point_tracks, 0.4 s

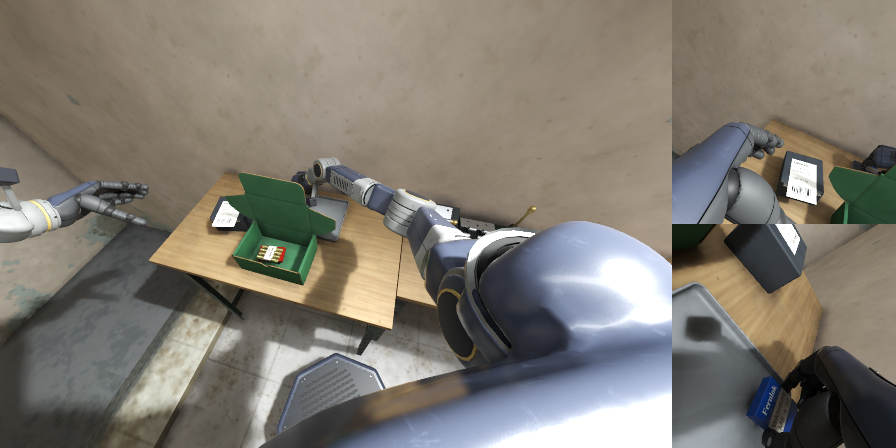R -126 -113 891, 7 30 95, -97 -19 14, 26, tips 15 17 124, 16 73 125, 6 43 69, -10 40 61, -21 40 55. L -458 -46 527, 67 15 72, 43 72 -55, 96, tips 15 12 123, 21 -106 124, 4 -106 125, -13 -107 122, -28 -104 102. Base. Camera 686, 0 -60 -80
0: (296.1, 180.0, 0.777)
1: (308.8, 195.6, 0.888)
2: (297.9, 193.6, 0.895)
3: (0.015, 0.017, 0.124)
4: (0.016, 0.073, 0.125)
5: (0.006, 0.043, 0.069)
6: (-0.010, 0.040, 0.061)
7: (-0.021, 0.040, 0.055)
10: (60.5, 190.2, 0.440)
11: (138.9, 220.9, 0.495)
12: (141.3, 187.7, 0.558)
13: (0.015, 0.012, 0.123)
14: (0.021, -0.106, 0.124)
15: (0.004, -0.106, 0.125)
16: (-0.013, -0.107, 0.122)
17: (-0.028, -0.104, 0.102)
base: (0.000, 0.000, 0.000)

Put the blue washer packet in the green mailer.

0: (295.7, 176.0, 0.763)
1: (306.8, 192.1, 0.875)
2: (299.3, 190.7, 0.879)
3: (0.016, 0.033, 0.121)
4: (0.017, 0.057, 0.122)
5: (0.006, 0.043, 0.065)
6: (-0.010, 0.041, 0.057)
7: (-0.021, 0.041, 0.053)
10: (60.5, 190.2, 0.439)
11: (138.9, 221.0, 0.495)
12: (141.4, 187.8, 0.558)
